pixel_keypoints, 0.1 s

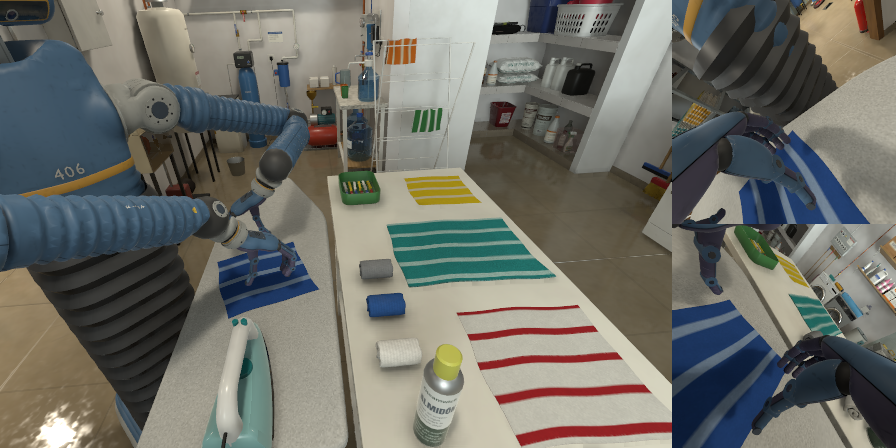R -177 128 828, 3 83 55, 88 -29 38, 77, tips 15 -5 142, 23 87 142, 6 87 142, -10 88 137. L -249 31 969, 4 83 55, 96 -19 21, 77, tips 15 5 142, 23 -87 142, 6 -87 142, -10 -88 137. Camera 1514, -3 -83 -55

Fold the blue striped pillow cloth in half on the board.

R423523508411590506450569509t500501500i500500500m500500500r500500500 L409468507431515505401524507t500500500i500500500r500500500
